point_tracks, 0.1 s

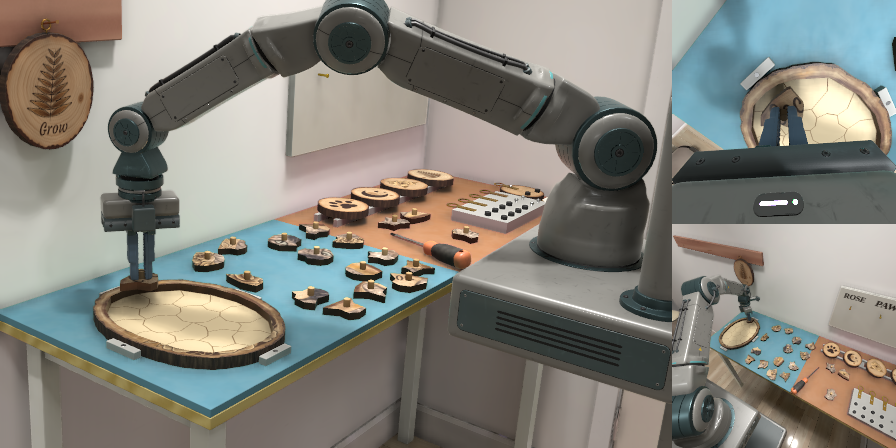R -300 72 1348, -5 95 30, 94 -6 34, 9. Base. Camera 1331, 6 -95 -30
0: (139.0, 194.6, 1.313)
1: (130.5, 270.3, 1.343)
2: (149.8, 268.9, 1.354)
base: (0.000, 0.000, 0.000)

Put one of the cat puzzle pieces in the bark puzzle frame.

0: (134.0, 201.8, 1.311)
1: (127.5, 276.9, 1.344)
2: (141.1, 276.5, 1.349)
